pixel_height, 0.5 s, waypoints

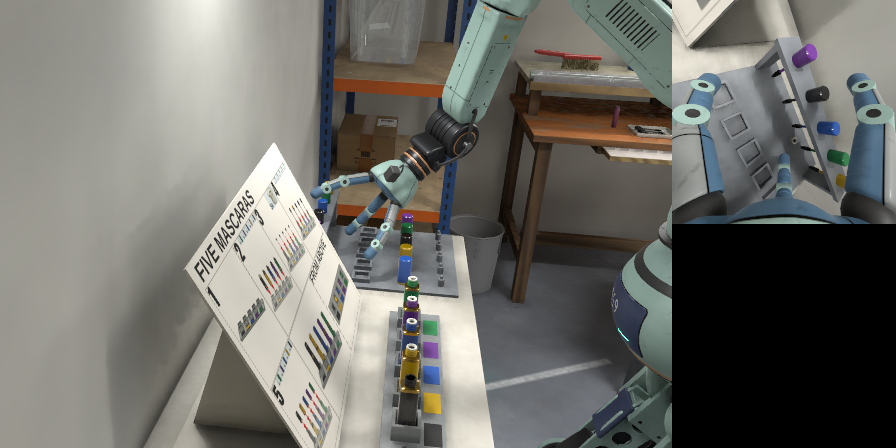R 39 483 1083, -73 64 -24, -51 -26 82, 142, tips 0 -82 146, 71 41 147, -71 41 147. Base. Camera 559, 2 41 91, 100 -4 0

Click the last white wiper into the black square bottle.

R334225071500500500500i500500500m500500500 B500500500
